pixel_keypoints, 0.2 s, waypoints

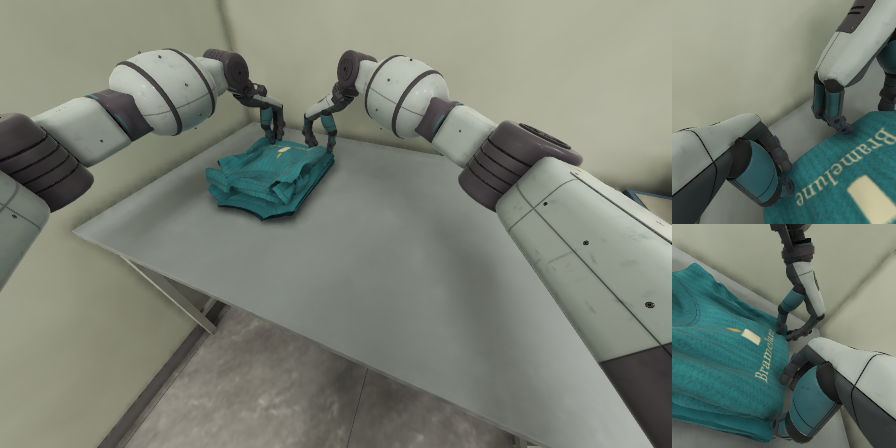R -52 -272 770, 0 70 72, -84 -39 38, 50, tips 22 23 153, 30 93 154, 5 93 154. L -217 -310 800, 0 70 72, -38 66 -65, 11, tips 21 -41 153, 30 -71 155, 6 -72 154. Base. Head 2 46. Camera 1223, 0 -70 -72

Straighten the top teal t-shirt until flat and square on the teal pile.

R482322495491382498477376493t500507500i500494500m500493500 L431312496436369501440366492t501498500i500500499m500500500 B500500500
